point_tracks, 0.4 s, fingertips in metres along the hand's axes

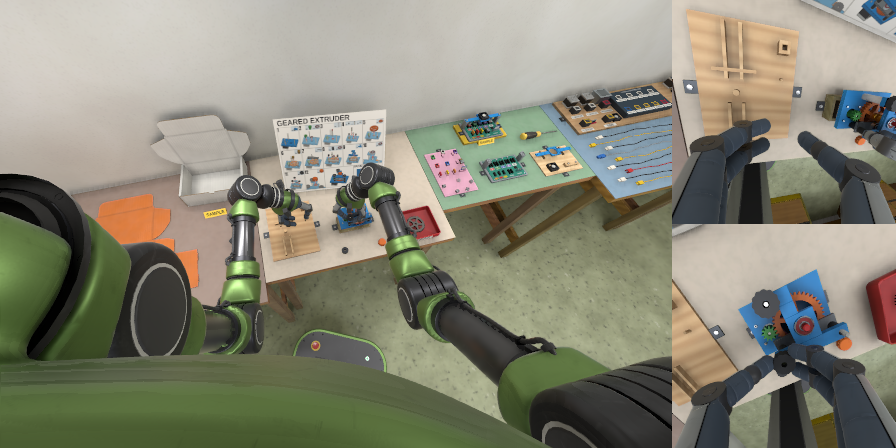R 49 -26 958, 4 46 89, 99 8 -9, 15, tips 0 -18 144, 12 13 146, -12 15 146. L -123 -19 932, 23 38 89, 94 -31 -12, 29, tips 0 24 145, 12 -23 146, -12 -23 146. Base. Head 13 63. Camera 962, 0 -45 -89
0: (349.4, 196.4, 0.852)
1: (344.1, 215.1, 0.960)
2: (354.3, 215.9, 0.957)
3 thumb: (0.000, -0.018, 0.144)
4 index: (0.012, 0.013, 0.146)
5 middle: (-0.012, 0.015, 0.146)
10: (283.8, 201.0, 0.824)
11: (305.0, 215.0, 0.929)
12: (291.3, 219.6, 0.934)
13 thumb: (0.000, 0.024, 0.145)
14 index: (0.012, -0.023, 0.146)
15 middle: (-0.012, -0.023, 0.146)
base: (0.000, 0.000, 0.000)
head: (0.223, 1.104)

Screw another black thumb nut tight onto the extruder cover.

0: (350.4, 195.9, 0.853)
1: (347.7, 213.0, 0.963)
2: (350.6, 217.4, 0.955)
3 thumb: (0.000, -0.010, 0.141)
4 index: (0.012, 0.007, 0.143)
5 middle: (-0.012, 0.007, 0.143)
10: (283.8, 201.0, 0.824)
11: (304.9, 215.0, 0.929)
12: (291.3, 219.6, 0.934)
13 thumb: (0.000, 0.024, 0.146)
14 index: (0.012, -0.023, 0.147)
